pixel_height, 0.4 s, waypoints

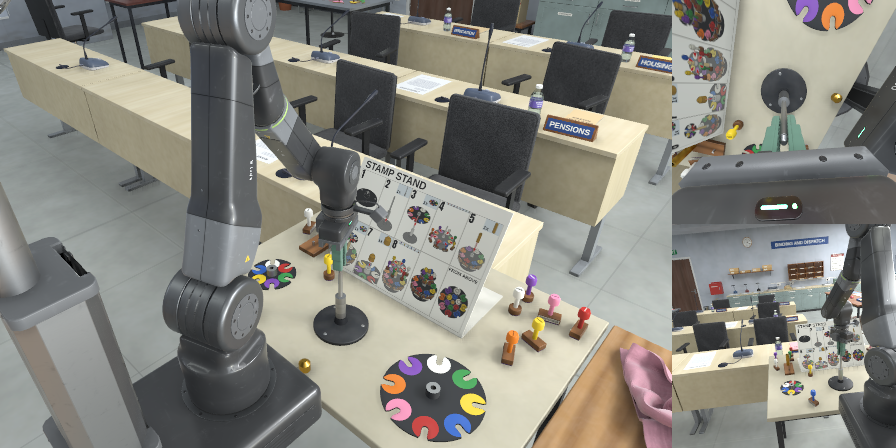R -4 665 857, 0 100 0, -35 0 -94, 9. Base. Camera 850, -1 55 83, 100 2 0

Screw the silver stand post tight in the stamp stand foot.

R339261184500613500491 B500500500
